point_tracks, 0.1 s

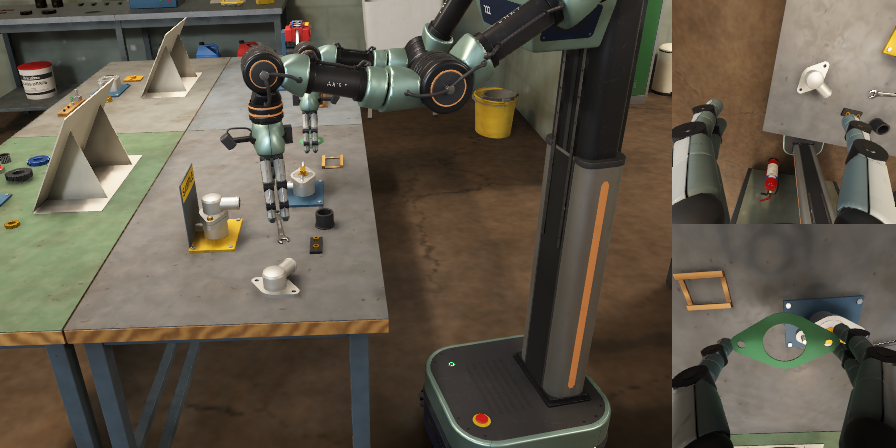R -68 -240 1788, 4 89 46, 0 46 -89, 112, tips 0 -66 146, 12 62 147, -12 63 147. L -114 -51 1164, 4 89 46, -19 -45 88, 126, tips 0 75 145, 12 -74 147, -12 -74 147. Base. Camera 745, -4 -89 -46
0: (308.4, 96.9, 1.732)
1: (311.6, 130.6, 1.846)
2: (310.1, 146.5, 1.729)
3: (0.000, -0.066, 0.146)
4: (0.012, 0.062, 0.147)
5: (-0.012, 0.063, 0.147)
10: (267.2, 133.3, 1.109)
11: (269.4, 179.9, 1.228)
12: (277.2, 212.2, 1.100)
13: (0.000, 0.075, 0.145)
14: (0.012, -0.074, 0.147)
15: (-0.012, -0.074, 0.147)
base: (0.000, 0.000, 0.000)

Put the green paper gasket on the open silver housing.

0: (300.8, 106.2, 1.686)
1: (304.5, 141.1, 1.793)
2: (302.6, 156.2, 1.689)
3: (0.000, -0.062, 0.147)
4: (0.012, 0.058, 0.147)
5: (-0.012, 0.059, 0.148)
10: (267.3, 133.2, 1.109)
11: (269.4, 179.9, 1.228)
12: (277.3, 212.1, 1.100)
